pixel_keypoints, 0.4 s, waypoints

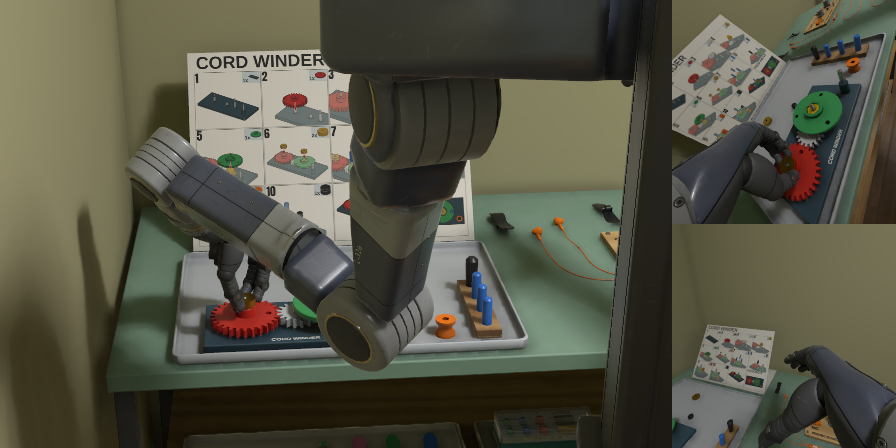R 365 -148 1362, -64 56 52, -2 -69 72, 96, tips 15 -12 123, 21 106 124, 4 106 125, -13 107 122, -28 104 102. L -117 91 1409, 1 92 39, -53 34 -78, 17, tips 21 -32 124, 23 -65 125, 5 -63 124, -10 -43 56, -22 -42 51. Base. Camera 1499, -1 -92 -40

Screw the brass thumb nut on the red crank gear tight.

R868223500807363500787276500 L404475500398616498417597501t500501500i500499500m500498500r500500500l500500500 B500500500
